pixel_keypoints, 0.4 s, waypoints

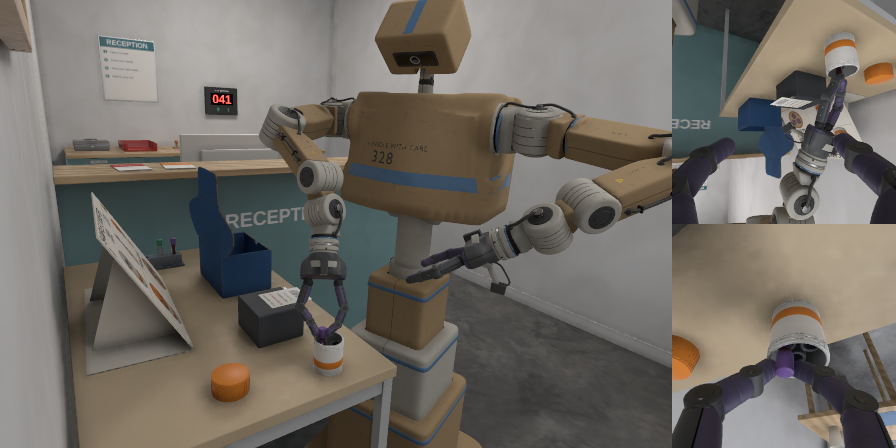R -27 204 812, -1 98 -20, 100 3 6, 10, tips 0 -13 146, 0 13 146. L 167 90 816, -80 35 49, -44 21 -87, 84, tips 0 51 146, 0 -50 146. Base. Camera 494, 4 -96 -26

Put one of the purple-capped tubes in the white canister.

R487563500475654500495654500t500494500i500506500 L642538500576579503590556497t500500500i500500500 B500500500
